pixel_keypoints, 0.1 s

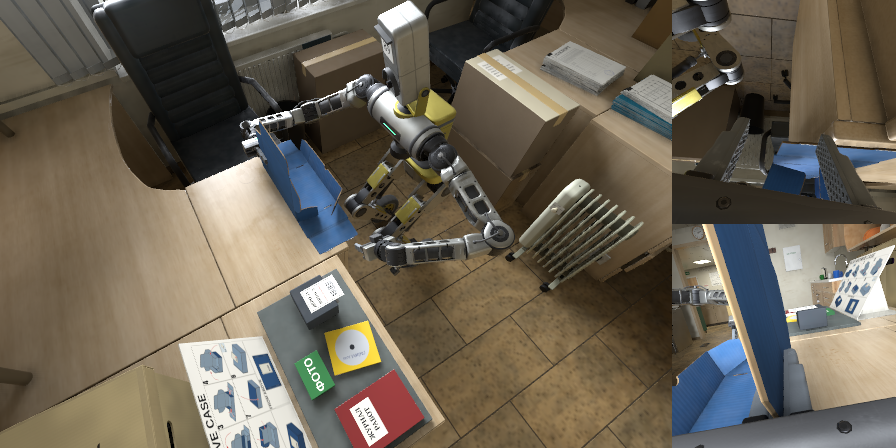R -264 -246 1256, 49 70 -53, -87 40 -28, 3. L 110 69 1177, -34 -12 93, -90 33 -29, 64. Base. Camera 1806, -4 -53 -85

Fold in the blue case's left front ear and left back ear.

R420380508432405508430407511 L534512508510519508530506510 B500500500
